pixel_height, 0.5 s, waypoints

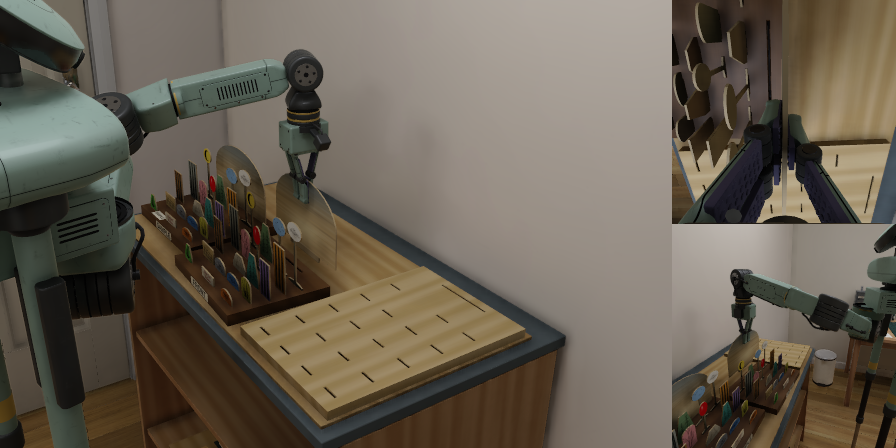R -58 591 1430, 0 100 0, 86 0 52, 2. Base. Camera 784, 0 42 91, 100 -1 0

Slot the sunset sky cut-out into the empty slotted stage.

R286198172500500501498 B499500500
